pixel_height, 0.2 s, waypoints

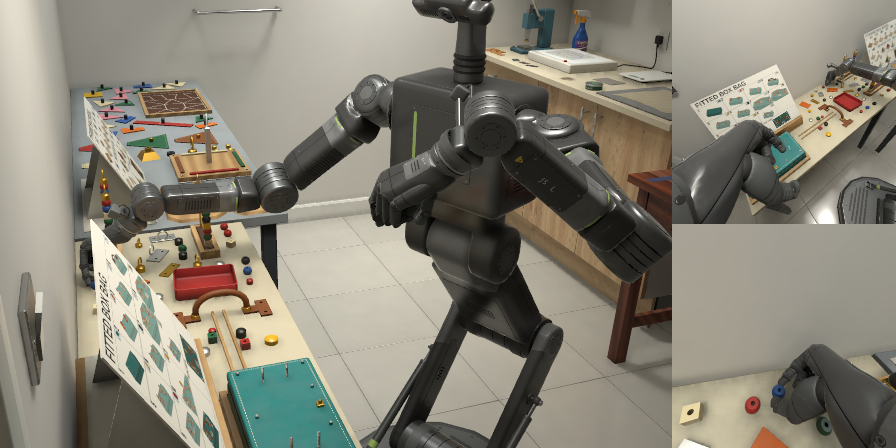R -546 809 1489, -10 92 -37, -96 0 27, 9, tips 15 27 125, 16 59 126, 7 44 74, -9 40 65, -21 39 60. L 103 451 1039, 0 92 39, 100 -3 6, 29, tips 15 -16 124, 15 -78 125, 6 -44 74, -10 -41 66, -22 -39 59. Base. Camera 826, 0 41 91, 100 -1 0

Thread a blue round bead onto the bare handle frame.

R094277023500499501491t501514496i502486495m500500497r500500497l500500497 L399217375500501499501t500500500i500500500m500500499r500500500l500500500 B500499500
